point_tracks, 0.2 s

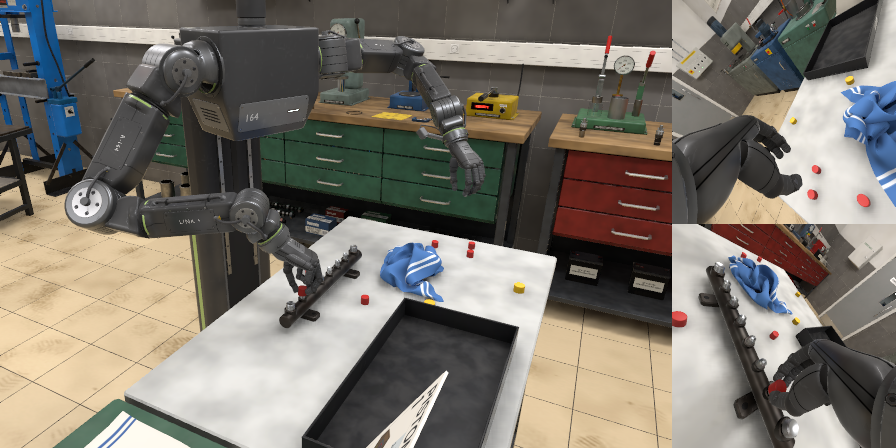R -69 130 1054, -2 92 40, 100 -1 6, 11, tips 13 27 104, 20 50 105, 6 50 105, -9 36 47, -18 36 43. L 314 -87 1294, -1 92 39, -48 -35 81, 30, tips 13 -18 104, 18 -61 105, 4 -61 105, -10 -61 102, -23 -62 92. Base. Camera 603, 1 -92 -40
0: (300.9, 233.1, 1.006)
1: (293.9, 286.6, 1.053)
2: (308.9, 286.4, 1.055)
3: (0.013, 0.027, 0.104)
4: (0.020, 0.050, 0.105)
5: (0.006, 0.050, 0.105)
6: (-0.009, 0.036, 0.047)
7: (-0.018, 0.036, 0.043)
10: (465.0, 141.2, 1.247)
11: (453.3, 185.3, 1.314)
12: (466.7, 191.1, 1.274)
13: (0.013, -0.018, 0.104)
14: (0.018, -0.061, 0.105)
15: (0.004, -0.061, 0.105)
16: (-0.010, -0.061, 0.102)
17: (-0.023, -0.062, 0.092)
base: (0.000, 0.000, 0.000)

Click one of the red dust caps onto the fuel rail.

0: (300.9, 234.7, 1.007)
1: (296.6, 288.1, 1.054)
2: (306.4, 288.0, 1.056)
3: (0.013, 0.037, 0.101)
4: (0.019, 0.044, 0.103)
5: (0.005, 0.045, 0.103)
6: (-0.009, 0.036, 0.046)
7: (-0.018, 0.035, 0.043)
